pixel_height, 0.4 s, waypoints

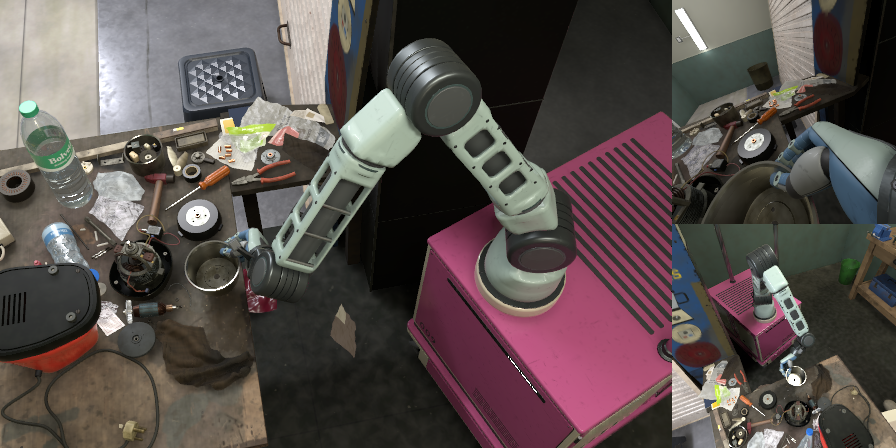R -219 1185 702, -79 59 16, 34 22 91, 0, tips 12 33 104, 17 44 104, 3 46 105, -11 44 103, -23 42 92. Camera 1274, 0 84 54, 100 0 0

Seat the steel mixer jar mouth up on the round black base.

R213217097495476499501t503513495i500496498m501495498r501496498l500500500
